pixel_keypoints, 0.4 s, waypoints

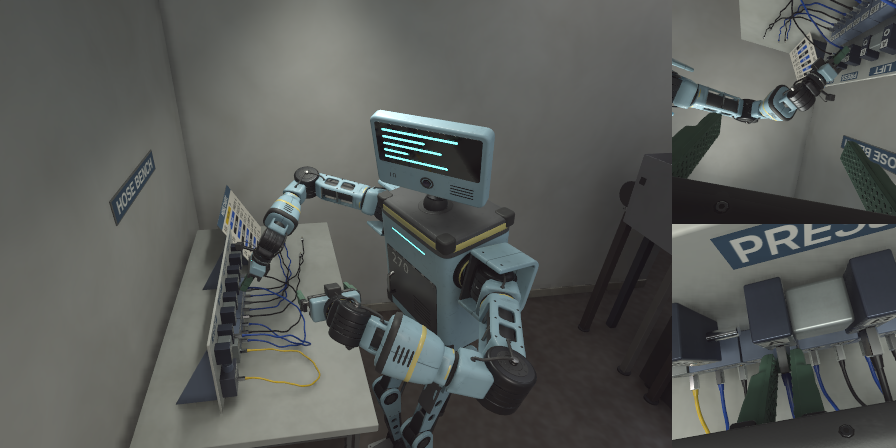R -324 219 1428, -52 79 34, -14 -47 87, 14. L -31 167 1003, -28 -16 95, -96 13 -26, 110. Base. Camera 1085, 1 -87 -49

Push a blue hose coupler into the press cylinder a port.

R423553500408596497408585503 L500623499461606500511592499 B500500500
